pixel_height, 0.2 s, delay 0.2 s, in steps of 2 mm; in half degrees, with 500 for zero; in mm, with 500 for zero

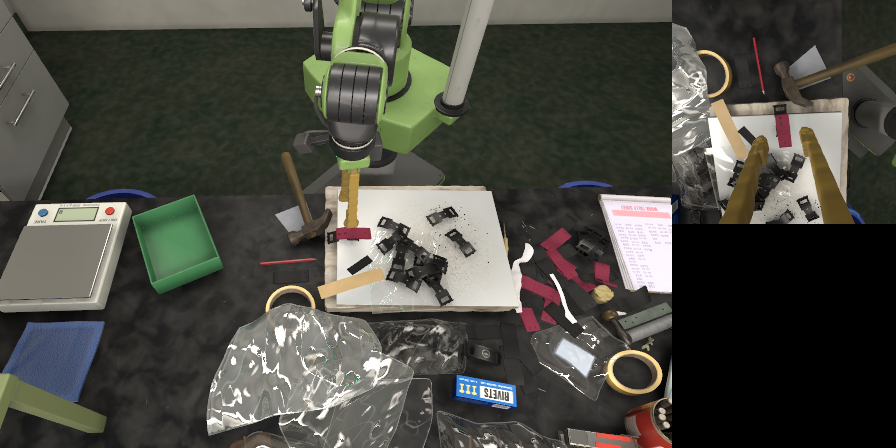R 27 634 464, 0 100 0, -15 0 99, 44. Camera 1510, 0 83 56, 100 -1 0

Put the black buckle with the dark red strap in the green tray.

R352218421500511500500
